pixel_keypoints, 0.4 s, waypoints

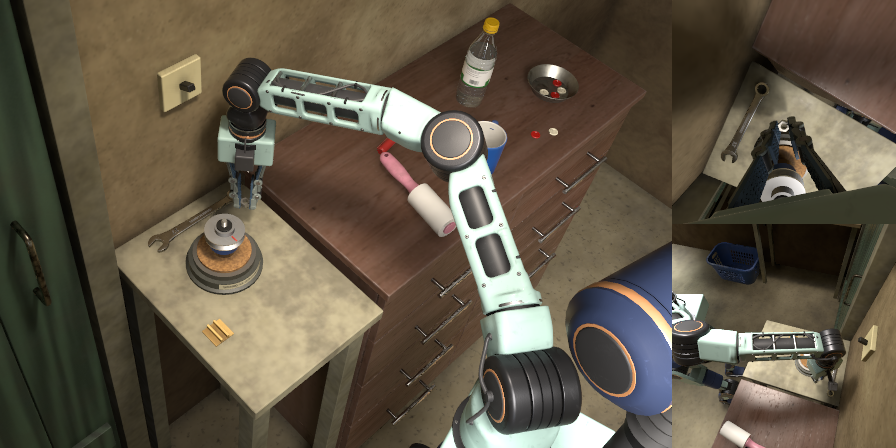R -170 -50 1532, -10 62 78, 99 9 6, 16. Camera 2141, 10 -62 -78

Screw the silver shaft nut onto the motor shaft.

R392365391385443395401438400
